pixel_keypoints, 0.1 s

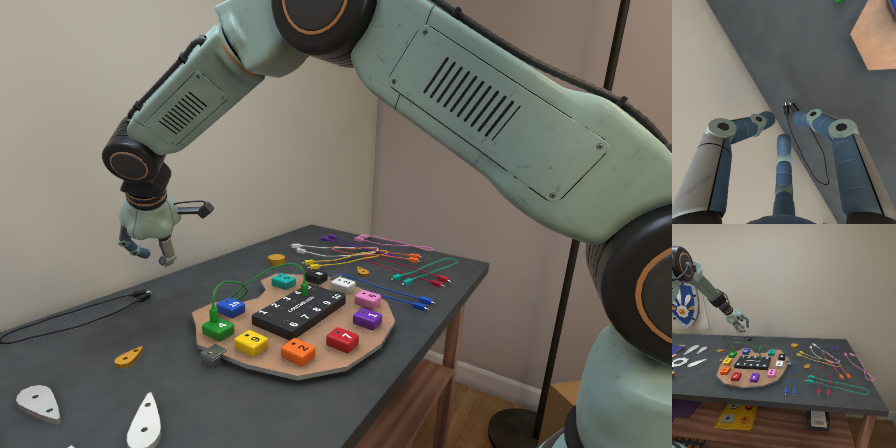R -340 52 741, -23 63 74, -26 69 -67, 25, tips 0 -20 146, 18 10 146, -18 10 146. Base. Camera 1143, 3 -96 -27

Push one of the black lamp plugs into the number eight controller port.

R300496504317538508308567511t500500500i500500500m500500500 B500500500
